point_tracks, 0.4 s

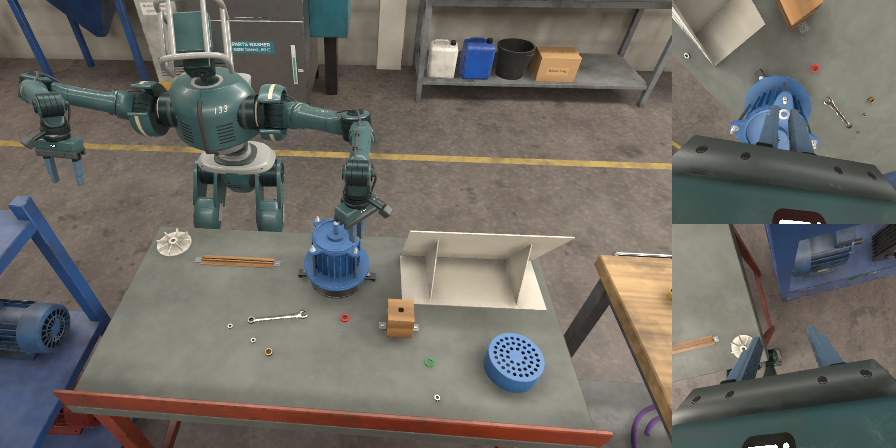R -755 -125 1227, -7 88 48, -99 -10 3, 62. L 54 31 1162, 2 72 69, -76 46 -46, 15. Base. Camera 1839, -1 -72 -69
0: (56.6, 137.2, 1.170)
1: (80.9, 179.9, 1.226)
2: (52.4, 177.1, 1.229)
10: (356.0, 200.7, 1.079)
11: (350.4, 237.8, 1.154)
12: (360.0, 231.7, 1.170)
base: (0.000, 0.000, 0.000)

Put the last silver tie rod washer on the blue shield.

0: (56.6, 137.1, 1.170)
1: (80.8, 179.8, 1.226)
2: (52.3, 177.0, 1.229)
10: (356.3, 205.8, 1.090)
11: (352.7, 240.9, 1.168)
12: (358.3, 237.4, 1.177)
